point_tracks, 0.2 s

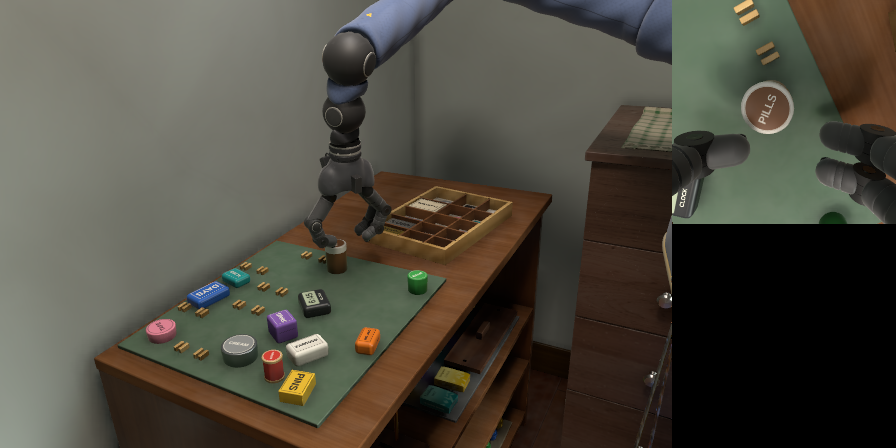R 23 32 1201, 3 88 46, 89 -24 40, 50, tips 0 -37 160, 15 35 161, -15 36 161. Camera 597, -7 -91 -40
0: (345.1, 183.8, 1.146)
1: (331.2, 243.4, 1.188)
2: (361.9, 234.6, 1.215)
3: (0.000, -0.037, 0.160)
4: (0.015, 0.035, 0.161)
5: (-0.015, 0.036, 0.161)

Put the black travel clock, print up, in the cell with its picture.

0: (323.4, 197.3, 1.091)
1: (310.1, 259.5, 1.133)
2: (344.6, 251.5, 1.153)
5: (-0.015, 0.036, 0.162)
